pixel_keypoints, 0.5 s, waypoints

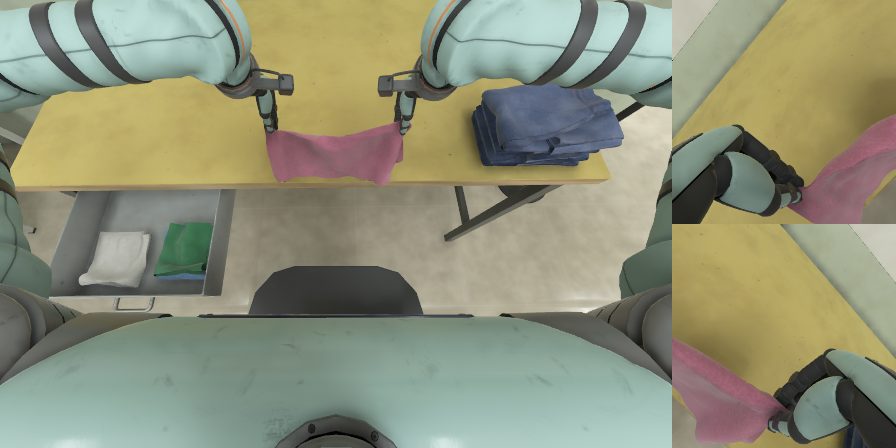R 125 -189 437, 0 52 85, 0 -85 52, 0, tips 8 33 104, 17 40 104, 2 46 105. L -126 -192 437, 0 52 85, 0 85 -52, 0, tips 11 -35 104, 19 -41 105, 3 -40 105. Base. Head 0 63. Camera 1323, 0 -32 -95

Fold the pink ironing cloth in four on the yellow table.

R571259653557363592556356595t510534481i499483489m502488494 L428257652440361592442354595t506468481i496523487m501512493 B500500500 E500499
